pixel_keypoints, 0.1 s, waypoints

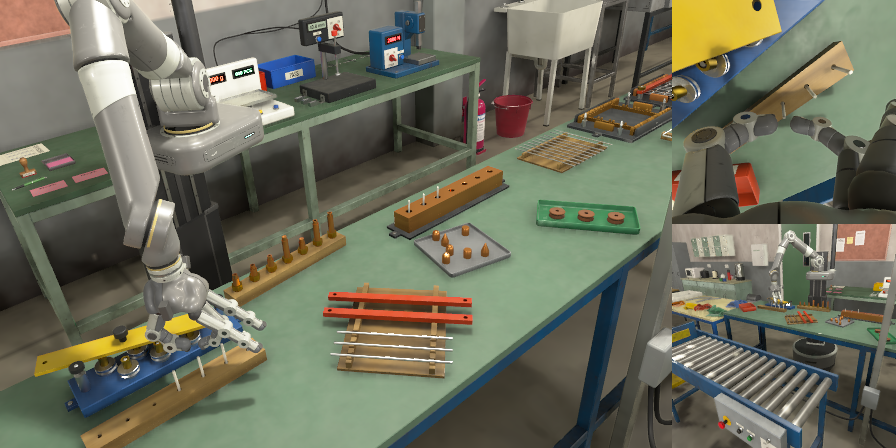R -270 236 1049, 15 85 50, 99 -12 -8, 14, tips 0 -20 158, 30 125 157, 0 18 160, -30 125 157. Base. Camera 801, -9 -86 -50

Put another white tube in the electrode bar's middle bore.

R320632472329709473349705473t500499500i500500500m500500500r500500500 B500500499
